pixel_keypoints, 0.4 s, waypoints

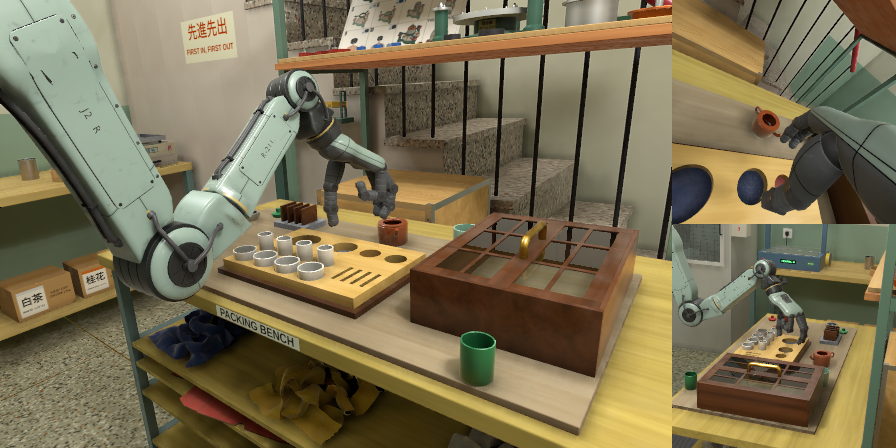R 42 -21 893, 5 96 29, 90 -17 40, 84, tips 20 5 149, 31 107 150, 8 109 150, -13 49 79. Base. Camera 351, -5 -96 -29

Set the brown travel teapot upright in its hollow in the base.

R552395609532484602573470608t500499500i500501500m500499500r500500500 B500500500
